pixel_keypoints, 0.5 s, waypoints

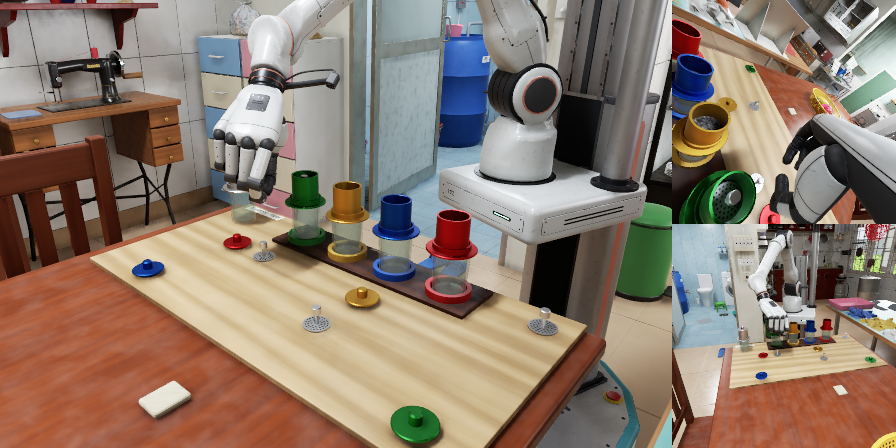R -131 -43 936, -10 92 37, -14 36 -92, 8, tips 24 46 155, 25 88 156, 9 62 105, -14 57 94, -31 55 84. Camera 1189, -1 -92 -38

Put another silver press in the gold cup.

R420422527424515520421522525t500501500i500500500m500500501r500500500l500500500
